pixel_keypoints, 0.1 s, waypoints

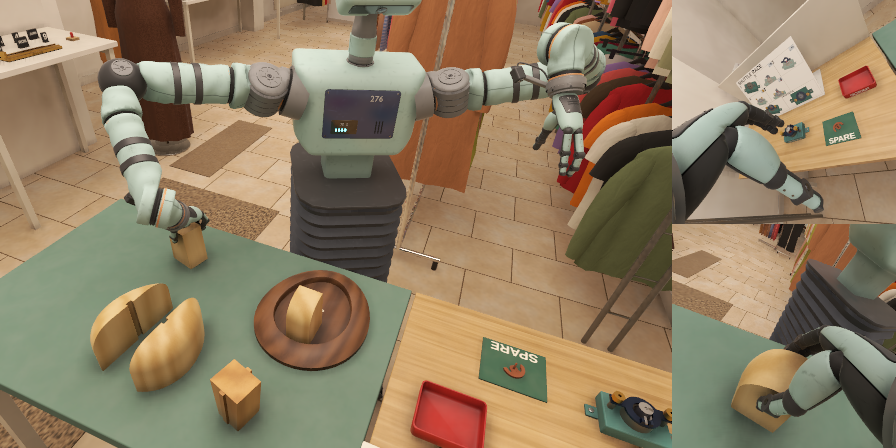R -357 22 988, -35 61 71, 59 -45 67, 46, tips 12 10 105, 18 68 105, 3 68 105. L 409 -127 789, -7 80 60, -15 -61 78, 81, tips 13 10 103, 18 -89 104, 3 -90 105. Base. Camera 721, 8 -80 -60

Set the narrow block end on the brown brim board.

R367458472354513485373500472t501525495i500483497m500491498 L739307500698382500727419500 B500500500
